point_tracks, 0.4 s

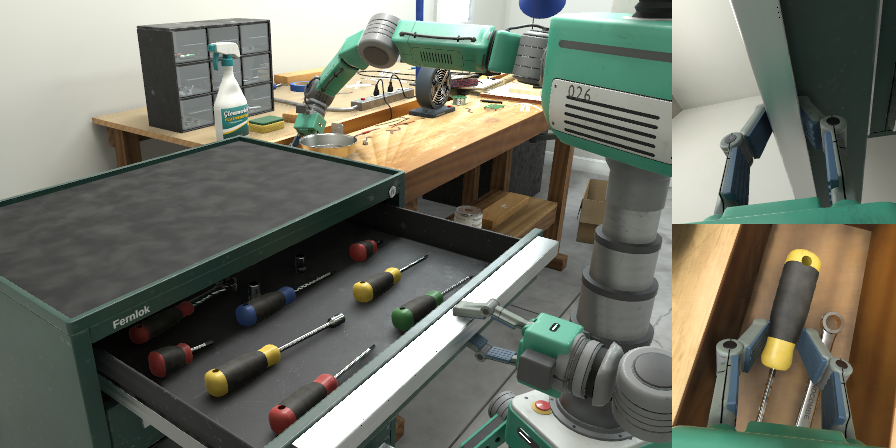R -106 -184 1688, -29 93 -24, -82 -12 55, 29. L 157 120 742, -78 -26 56, -1 92 40, 19. Base. Camera 465, -1 -92 -39
0: (310.3, 120.0, 1.717)
1: (304.3, 158.2, 1.675)
2: (290.7, 157.3, 1.702)
10: (558.7, 357.3, 0.674)
11: (460.7, 333.5, 0.750)
12: (463.7, 306.6, 0.734)
base: (0.000, 0.000, 0.000)

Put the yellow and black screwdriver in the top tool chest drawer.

0: (309.8, 99.3, 1.694)
1: (299.6, 137.3, 1.660)
2: (293.9, 137.0, 1.671)
10: (559.5, 354.4, 0.671)
11: (461.7, 326.4, 0.744)
12: (462.9, 312.5, 0.736)
